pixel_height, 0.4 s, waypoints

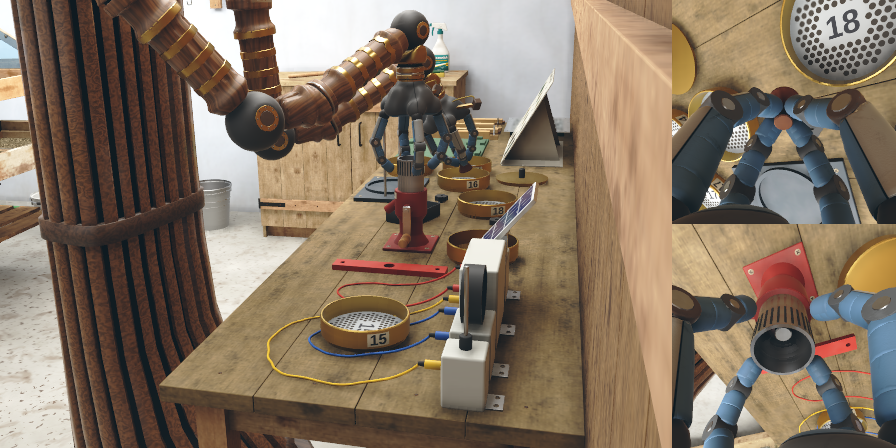R 152 366 1633, 0 100 0, 13 0 -99, 74, tips 0 -47 178, 46 0 178, 1 46 179, -48 1 179. L 312 428 1952, 40 90 17, 14 12 -98, 11, tips 0 15 178, 15 0 178, 0 -15 179, -15 0 178. Camera 555, -1 29 96, 100 4 0

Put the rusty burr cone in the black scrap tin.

R409142234502500496501t500500500i501501501m499502500r500500500 L449157134496495501490t503479487i469503479m502528482r526499482
